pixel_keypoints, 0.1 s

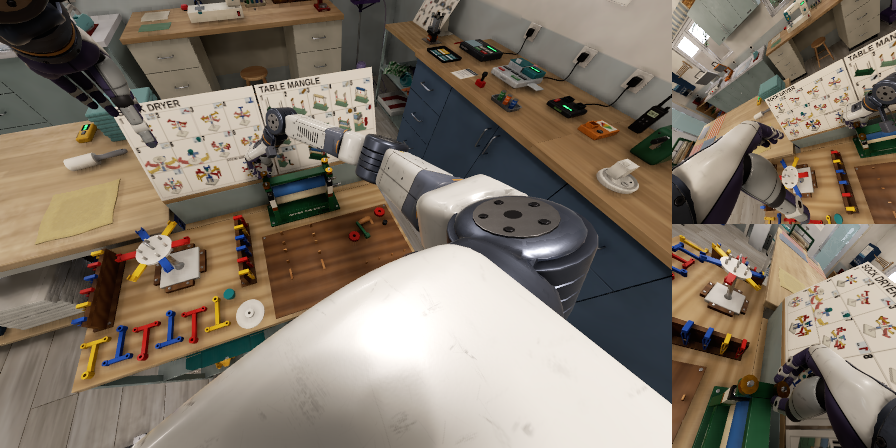R -255 -177 791, 1 54 84, -100 -4 3, 18, tips 15 30 125, 24 61 126, 6 64 126, -10 41 66, -21 39 60. L -317 -165 360, 0 54 84, 63 66 -42, 96, tips 15 12 123, 21 -106 124, 4 -106 125, -13 -107 122, -28 -104 102. Base. Head -39 57. Camera 782, 0 -54 -84

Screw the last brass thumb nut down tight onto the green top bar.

R417382501431424501424424501t501513495i498497497m500495496r500500498l500500498 L227203500 B500500500 E500500
